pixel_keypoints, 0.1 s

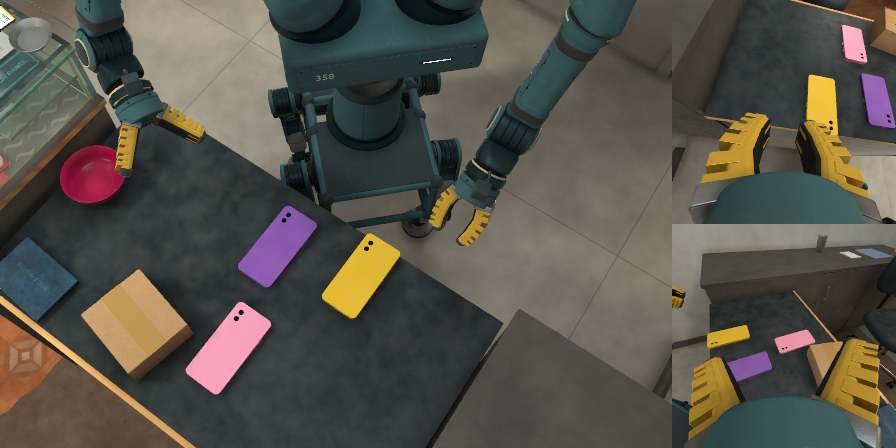R -263 -103 1099, 48 88 4, -79 45 -42, 87. L 197 9 1201, -44 82 37, -82 -53 21, 30. Camera 1237, 0 -41 -91

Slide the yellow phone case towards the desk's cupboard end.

R293298500360380500299421500 L616429510574508515597527516
